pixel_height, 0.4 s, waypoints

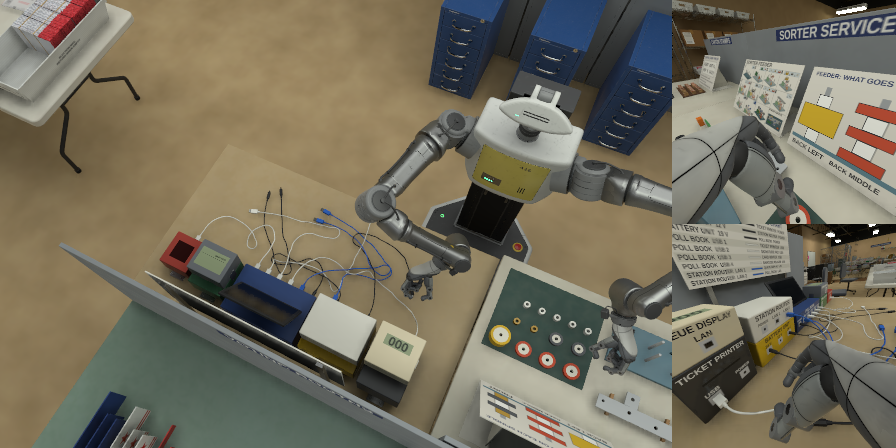R 188 1747 534, -9 76 -65, -98 3 17, 13, tips 16 30 122, 18 72 123, 7 47 80, -11 43 71. L 699 1615 290, -45 85 -29, -54 0 84, 12, tips 16 -31 122, 18 -71 123, 7 -47 80, -11 -43 71. Base. Camera 1838, -5 90 43, 100 5 0

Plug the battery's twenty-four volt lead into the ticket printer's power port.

R411281036501478504501t500501500i500500500m500500501r500500499 L599362222500500500499t500500500i500500500m500500500r499500500 B500500500
